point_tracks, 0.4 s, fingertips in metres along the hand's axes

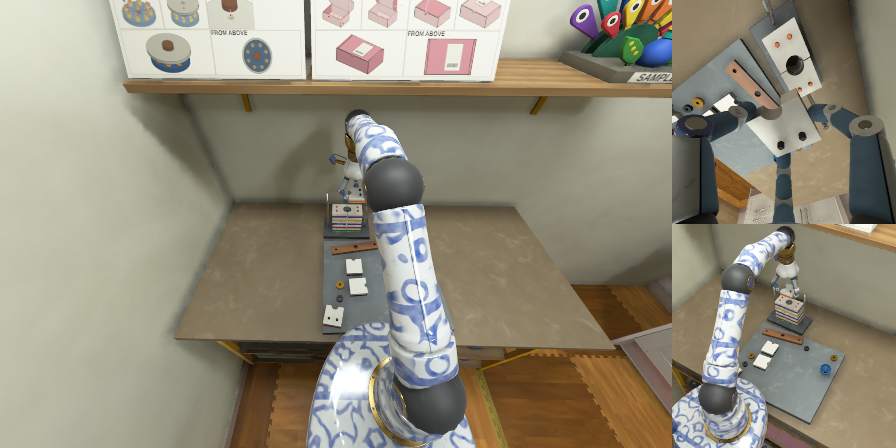R 74 -106 797, 5 65 75, 86 -41 29, 64, tips 0 -42 147, 32 19 146, -36 20 146. Base. Camera 776, 0 -66 -75
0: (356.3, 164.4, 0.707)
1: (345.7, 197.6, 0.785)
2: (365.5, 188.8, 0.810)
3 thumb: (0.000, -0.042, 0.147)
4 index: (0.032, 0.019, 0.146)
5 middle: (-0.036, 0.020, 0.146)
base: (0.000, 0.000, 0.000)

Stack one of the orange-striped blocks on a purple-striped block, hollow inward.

0: (352.7, 172.4, 0.776)
1: (344.6, 201.1, 0.857)
2: (359.9, 194.7, 0.877)
3 thumb: (0.000, -0.034, 0.145)
4 index: (0.028, 0.016, 0.144)
5 middle: (-0.028, 0.014, 0.145)
